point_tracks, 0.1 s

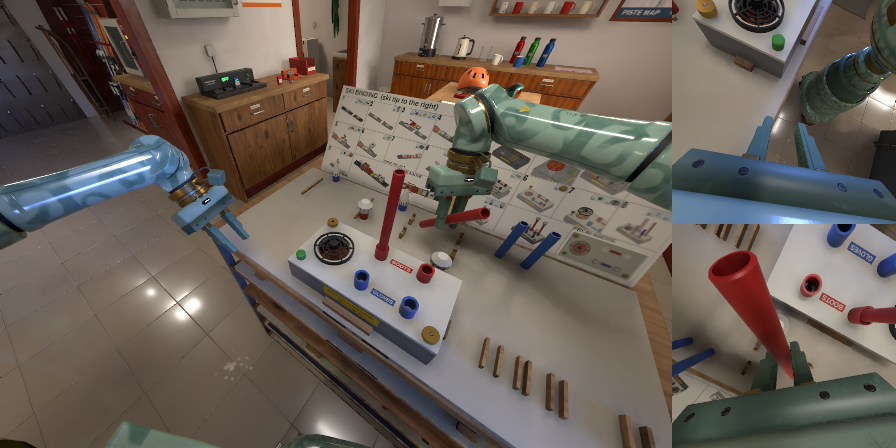R 239 -4 485, -1 84 54, -99 5 -9, 19. L -224 38 509, 50 75 44, -38 64 -67, 32. Base. Camera 493, 0 -72 -70
0: (463.0, 167.1, 0.421)
1: (453.8, 220.8, 0.487)
2: (436.8, 221.6, 0.483)
10: (195.3, 197.8, 0.457)
11: (228.3, 248.0, 0.492)
12: (243.6, 232.2, 0.526)
base: (0.000, 0.000, 0.000)

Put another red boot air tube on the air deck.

0: (462.6, 160.9, 0.409)
1: (451.2, 221.8, 0.456)
2: (441.3, 221.1, 0.456)
10: (195.2, 197.9, 0.457)
11: (228.3, 248.0, 0.492)
12: (243.6, 232.2, 0.526)
